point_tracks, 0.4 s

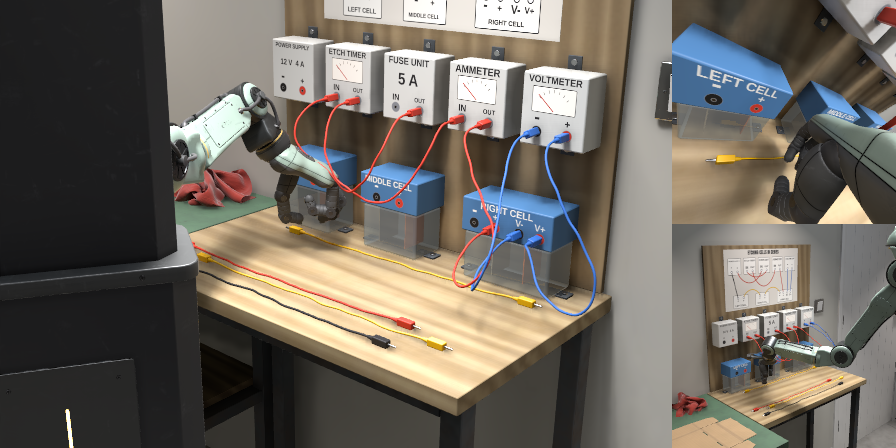R -47 1 1658, -1 94 35, 98 -6 19, 13, tips 22 34 128, 23 79 131, 8 52 90, -13 48 80. Base. Camera 592, 0 -94 -33
0: (309.9, 161.4, 1.616)
1: (300.9, 224.3, 1.655)
2: (318.6, 223.2, 1.661)
3: (0.022, 0.034, 0.128)
4: (0.023, 0.079, 0.131)
5: (0.008, 0.052, 0.090)
6: (-0.013, 0.048, 0.080)
base: (0.000, 0.000, 0.000)

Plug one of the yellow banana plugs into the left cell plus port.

0: (317.5, 160.6, 1.637)
1: (309.2, 222.8, 1.676)
2: (326.6, 221.6, 1.682)
4: (0.023, 0.080, 0.130)
